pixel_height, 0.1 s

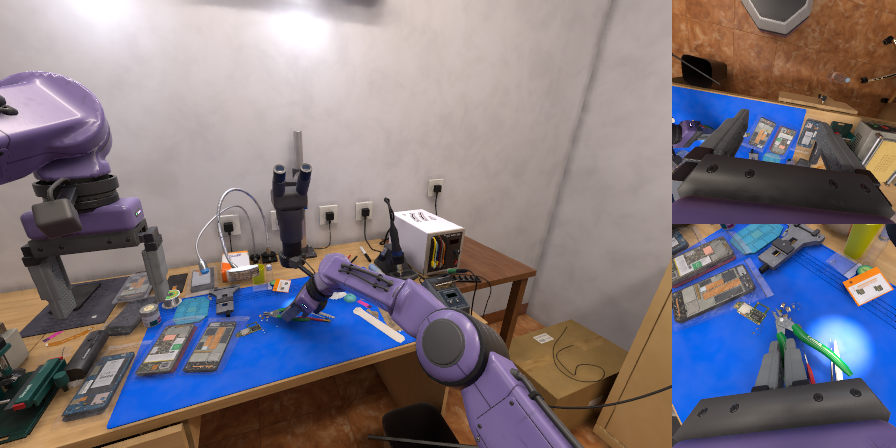R -129 482 622, -64 73 23, 28 -5 96, 9. L -284 207 301, 0 100 0, -94 0 -33, 94. Camera 519, 0 34 94, 100 0 0

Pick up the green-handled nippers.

R286314037500499500496 L114295312
